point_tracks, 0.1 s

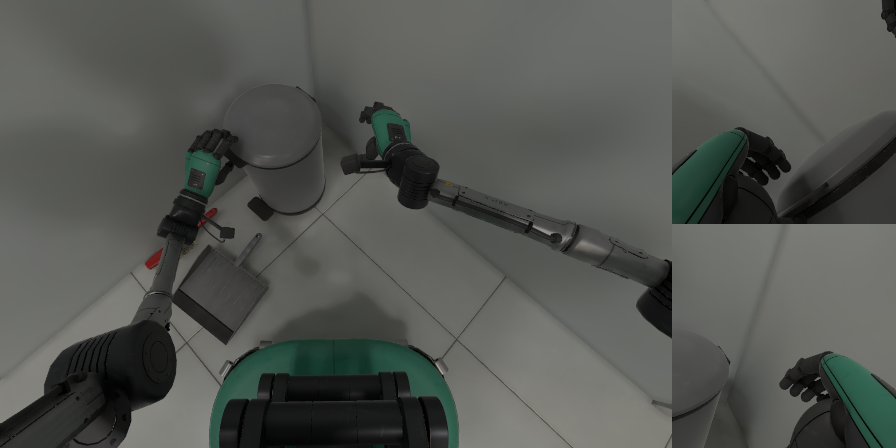R 60 -183 601, -29 -8 95, 8 -99 -6, 66, tips 15 6 125, 21 87 125, 4 87 125, -12 88 122, -27 89 109. L -249 -176 674, 26 -63 73, -23 69 69, 46, tips 15 -16 125, 21 -77 125, 4 -77 125, -12 -77 122, -27 -80 109. Camera 959, 1 -31 -95
0: (390.2, 122.8, 0.487)
1: (361.4, 157.5, 0.604)
2: (364.9, 116.7, 0.599)
3: (0.015, 0.006, 0.125)
4: (0.021, 0.087, 0.125)
5: (0.004, 0.087, 0.125)
6: (-0.012, 0.088, 0.122)
7: (-0.027, 0.089, 0.109)
10: (200.2, 175.2, 0.587)
11: (231.2, 161.1, 0.697)
12: (230.6, 137.3, 0.652)
13: (0.015, -0.016, 0.125)
14: (0.021, -0.077, 0.125)
15: (0.004, -0.077, 0.125)
16: (-0.012, -0.077, 0.122)
17: (-0.027, -0.080, 0.109)

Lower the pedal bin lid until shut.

0: (390.2, 122.9, 0.487)
1: (361.4, 157.6, 0.604)
2: (364.9, 116.7, 0.599)
4: (0.021, 0.088, 0.126)
5: (0.004, 0.088, 0.125)
7: (-0.027, 0.090, 0.109)
10: (201.1, 177.0, 0.592)
11: (231.9, 162.2, 0.701)
12: (231.1, 138.9, 0.656)
13: (0.015, -0.017, 0.124)
14: (0.021, -0.077, 0.126)
17: (-0.027, -0.081, 0.109)
